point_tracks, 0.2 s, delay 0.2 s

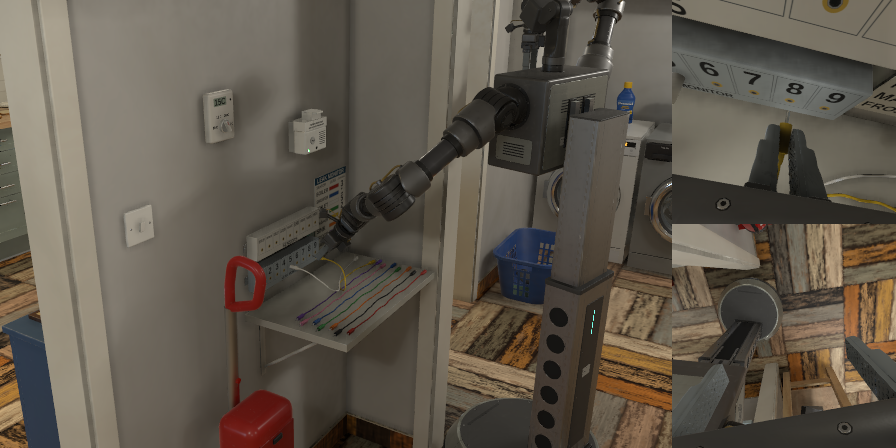R 659 -528 2388, 0 94 34, 45 -30 84, 110. L -49 101 2279, -55 61 57, 52 -28 81, 11. Base. Camera 966, 0 -94 -34
0: (531.7, 31.9, 2.347)
1: (524.1, 70.5, 2.333)
2: (532.2, 66.2, 2.443)
10: (340.4, 231.8, 2.211)
11: (322.3, 252.6, 2.291)
12: (317.3, 255.5, 2.267)
base: (0.000, 0.000, 0.000)

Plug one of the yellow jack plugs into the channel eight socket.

0: (531.6, 31.9, 2.347)
1: (524.0, 70.6, 2.333)
2: (532.1, 66.2, 2.443)
10: (336.1, 231.2, 2.219)
11: (317.4, 252.5, 2.295)
12: (314.1, 254.4, 2.278)
base: (0.000, 0.000, -0.001)
